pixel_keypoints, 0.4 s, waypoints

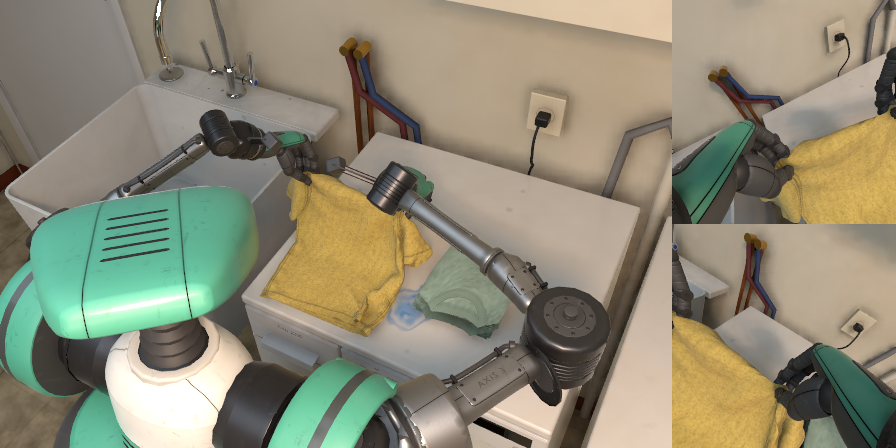R 105 -26 1208, -5 56 83, 44 -73 52, 0, tips 16 46 122, 22 58 127, 5 55 126, -13 49 122, -28 51 109. L -54 -87 1282, 39 71 59, -55 69 -46, 0, tips 16 -44 122, 22 -57 125, 4 -54 124, -12 -51 122, -28 -54 109. Base. Camera 1831, -9 -69 -71

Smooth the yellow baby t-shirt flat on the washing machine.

R567413509556481508560469508t503526486i497478491m500490495r500501500l500500500 L448357508t503475486i498518492m501505497r500499500l500500500 B500500500
